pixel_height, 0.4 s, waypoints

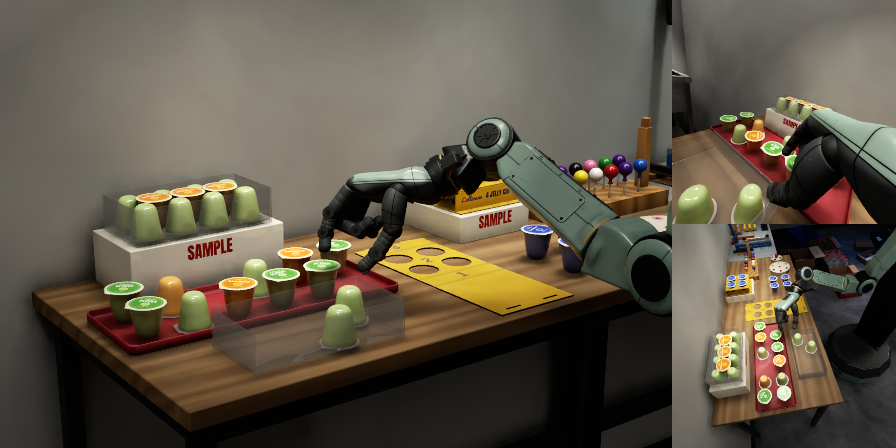R 13 494 1553, -47 84 -27, -80 -28 53, 31, tips 19 21 149, 20 91 150, 8 53 89, -14 48 79. Camera 588, 0 28 96, 100 1 0

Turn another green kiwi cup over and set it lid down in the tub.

R347244089463534512499t500500500i500499500m500500500r500500500
